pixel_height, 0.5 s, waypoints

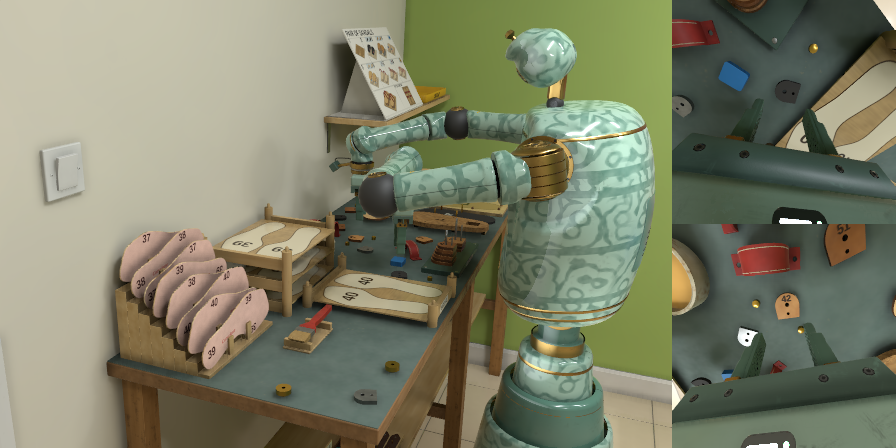R 84 558 1898, 1 100 0, 18 0 98, 53. L 171 562 1627, 0 100 0, 2 0 -100, 54. Base. Camera 645, 1 30 95, 100 -2 0

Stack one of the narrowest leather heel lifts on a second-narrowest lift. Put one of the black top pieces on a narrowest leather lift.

R355213080499511502500 L398244084500500500500 B500500500
